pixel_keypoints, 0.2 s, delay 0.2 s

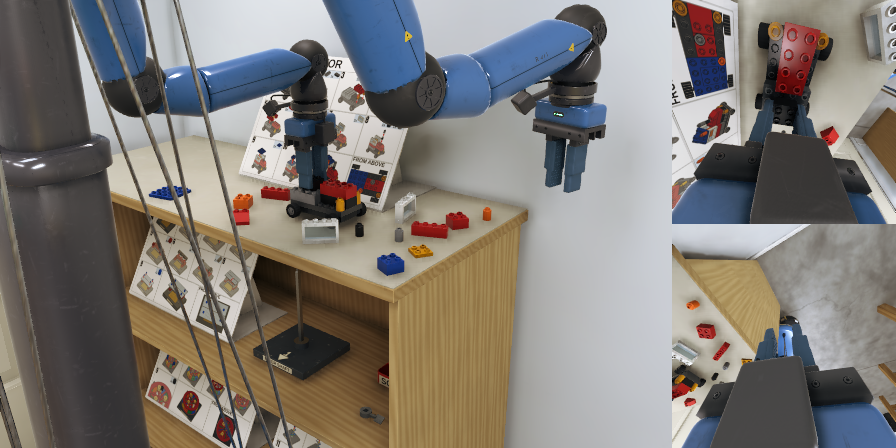R 352 -67 1044, 3 93 36, 56 29 -78, 24. L -45 -86 1297, 3 93 36, -65 29 -70, 30. Base. Camera 458, -3 -93 -36

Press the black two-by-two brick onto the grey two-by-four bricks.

R732319503713429502736439502 L473341501472435509479431493 B500500500
